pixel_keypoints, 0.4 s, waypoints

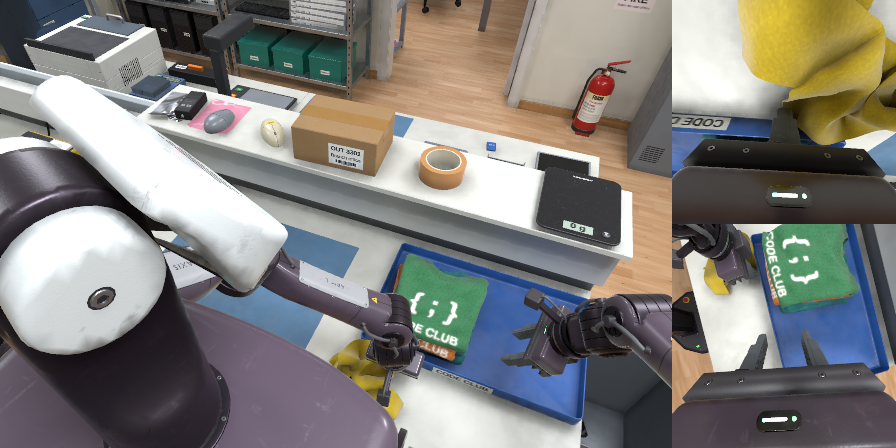R 334 229 861, -31 36 88, 54 -69 47, 48. L 134 313 1032, 14 42 90, -92 -29 27, 0. Base. Camera 975, -1 -70 -72

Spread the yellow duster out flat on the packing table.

R724668500 L570703492564713493576720491 B500500500
